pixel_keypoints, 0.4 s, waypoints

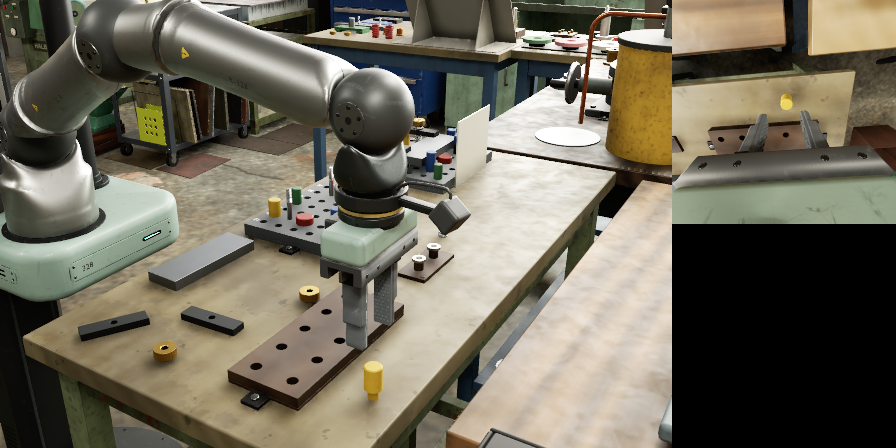R 36 102 746, 2 91 41, -55 35 -76, 44. Base. Camera 483, -2 -91 -40

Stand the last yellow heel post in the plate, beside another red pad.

R537507498552646498520688497 B500500500
